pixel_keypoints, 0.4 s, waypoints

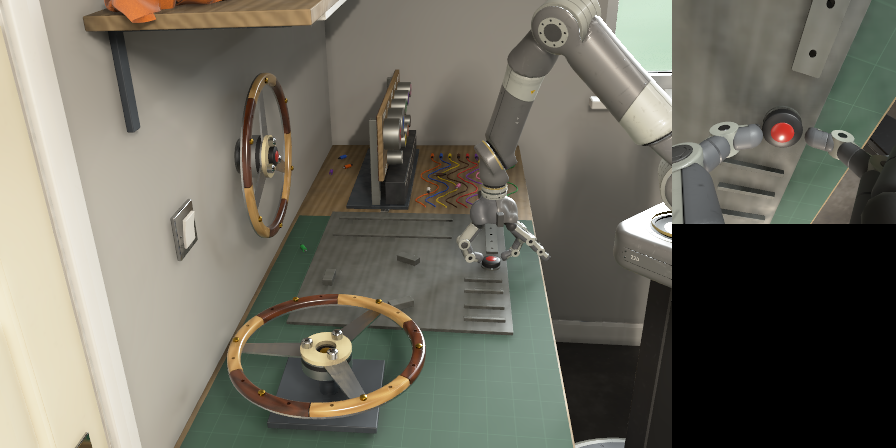R 390 88 1751, 7 90 43, 100 -9 4, 44, tips 0 -35 158, 30 124 157, 0 33 160, -30 124 157. Base. Camera 879, -6 -90 -43

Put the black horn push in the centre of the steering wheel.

R655486500643552500664549500t500505500i500499501m500493500r500500500 B500500500
